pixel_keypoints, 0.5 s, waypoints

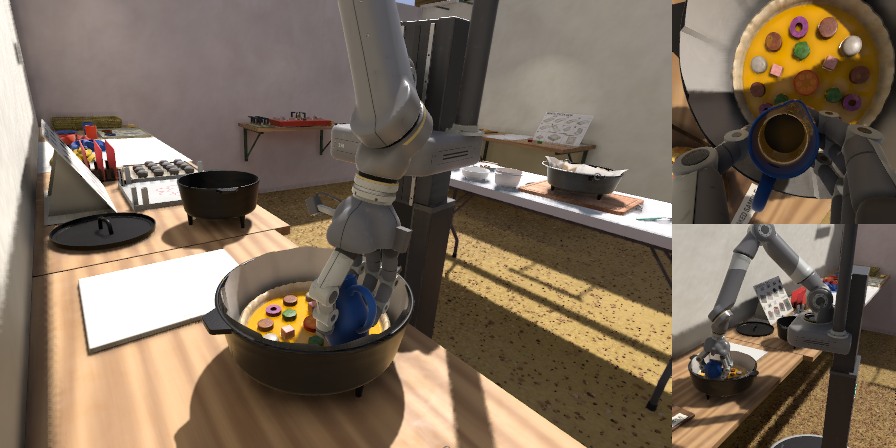R 13 129 561, -21 94 29, 57 -12 81, 68, tips 0 -47 176, 30 29 178, 0 44 178, -30 34 178. Base. Camera 439, 5 -93 -35

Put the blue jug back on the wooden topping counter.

R529481425484600476514577453t500518497i500490497m500490499r500489498
